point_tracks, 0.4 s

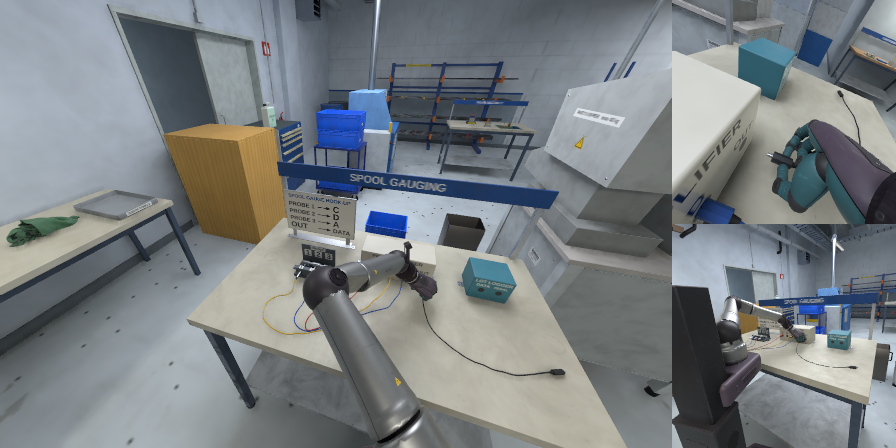R 337 265 881, 10 63 77, 94 18 -28, 3, tips 18 34 106, 18 58 108, 7 45 63, -10 43 56, -22 41 51. Base. Camera 745, 0 -83 -55
0: (427.0, 276.7, 0.789)
1: (417.5, 289.7, 0.884)
2: (423.7, 291.3, 0.878)
3: (0.018, 0.034, 0.106)
4: (0.018, 0.058, 0.108)
5: (0.007, 0.045, 0.063)
6: (-0.010, 0.043, 0.056)
7: (-0.022, 0.041, 0.051)
base: (0.000, 0.000, 0.000)

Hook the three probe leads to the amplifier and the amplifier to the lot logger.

0: (426.5, 271.4, 0.811)
1: (417.6, 285.0, 0.904)
2: (422.8, 286.3, 0.899)
3: (0.018, 0.043, 0.101)
4: (0.020, 0.047, 0.102)
6: (-0.010, 0.042, 0.056)
7: (-0.021, 0.041, 0.052)
